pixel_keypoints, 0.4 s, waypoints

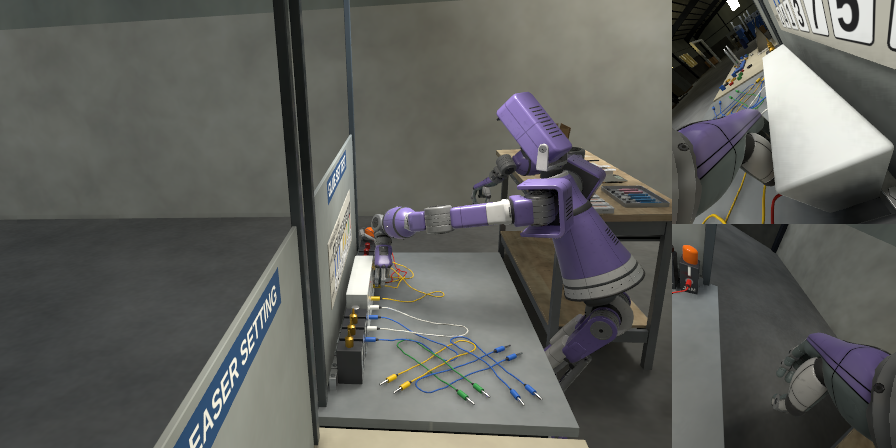R 649 -84 2311, 5 95 31, -66 -21 72, 26, tips 15 26 124, 24 67 125, 6 67 125, -10 40 66. L 162 218 1934, -1 94 33, 0 -33 94, 8, tips 13 -36 124, 25 -59 126, 5 -59 125, -11 -43 55. Base. Camera 899, -5 -95 -32

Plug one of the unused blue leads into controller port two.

R636454467640496464629492469t500500500m500500500r500500500 L549524485550566489547572482t501510501i499492500m501493500r501503506 B500500500
